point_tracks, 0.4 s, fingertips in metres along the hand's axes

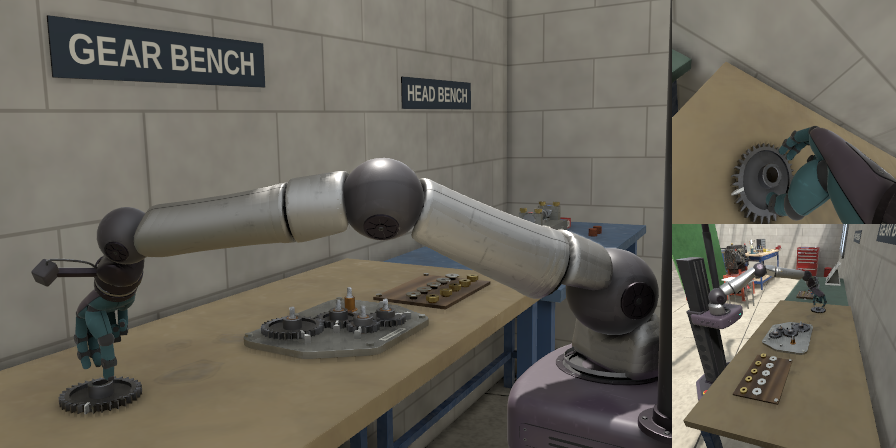R -354 211 1008, 4 99 14, -62 -9 78, 56, tips 15 12 124, 24 82 125, 6 82 125, -10 40 66, -21 39 60. Base. Camera 1241, -3 -99 -14
0: (91.8, 285.9, 0.991)
1: (107.9, 370.4, 0.979)
2: (90.4, 357.6, 1.038)
3 thumb: (0.015, 0.012, 0.124)
4 index: (0.024, 0.082, 0.125)
5 middle: (0.006, 0.082, 0.125)
6 ring: (-0.010, 0.040, 0.066)
7 little: (-0.021, 0.039, 0.060)
base: (0.000, 0.000, 0.000)

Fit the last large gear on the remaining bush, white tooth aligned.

0: (91.1, 289.0, 0.991)
1: (106.9, 373.7, 0.978)
2: (89.5, 360.7, 1.037)
